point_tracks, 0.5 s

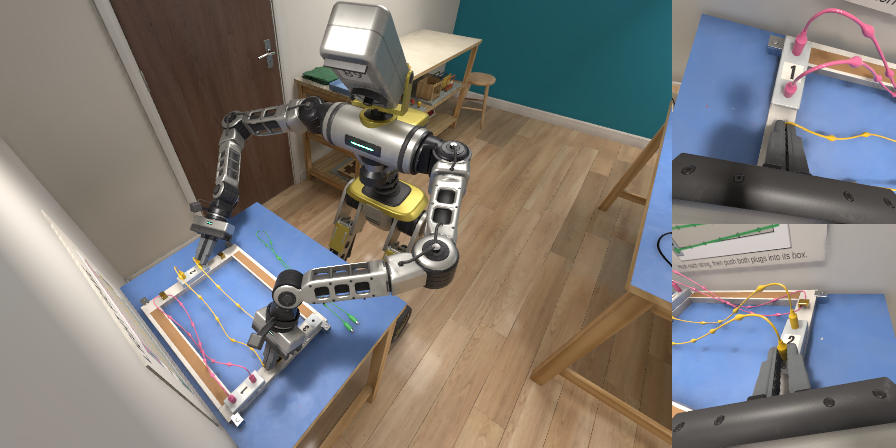R -388 104 875, -26 94 -24, -95 -21 22, 10. L -151 312 687, -28 88 39, -75 -45 48, 1. Base. Camera 741, -1 -71 -71
0: (214.8, 220.1, 0.904)
1: (204.4, 260.4, 0.872)
2: (195.4, 257.8, 0.879)
10: (279.4, 321.3, 0.640)
11: (265.1, 358.4, 0.692)
12: (271.1, 364.5, 0.682)
base: (0.000, 0.000, 0.000)

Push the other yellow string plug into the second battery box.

0: (214.9, 219.6, 0.904)
1: (206.6, 260.3, 0.871)
2: (194.0, 256.9, 0.881)
10: (279.4, 321.1, 0.640)
11: (263.4, 356.5, 0.694)
12: (272.8, 366.2, 0.678)
